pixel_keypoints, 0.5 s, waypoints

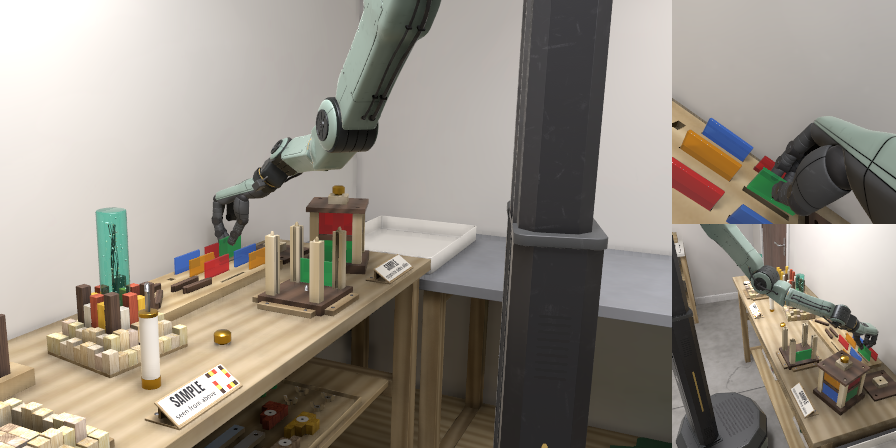R -262 32 1736, -17 94 29, -87 -28 40, 1, tips 19 45 148, 31 65 150, 8 66 149, -13 49 72. Base. Camera 467, 1 -98 -21

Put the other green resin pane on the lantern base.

R399411480396484483392481482t502517494i498491497m500493497r500502496 B500500500
